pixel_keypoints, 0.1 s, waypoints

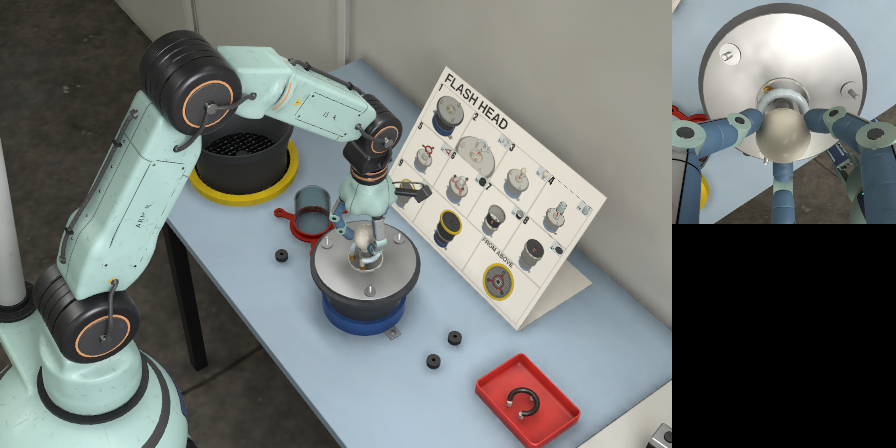R 52 19 1607, 0 67 75, -62 59 -53, 38, tips 0 -27 146, 23 13 147, -24 13 146. Base. Camera 1408, 0 -66 -75

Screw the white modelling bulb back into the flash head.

R531442500532493504526536495t500496500i504501500m497502500 B500500500
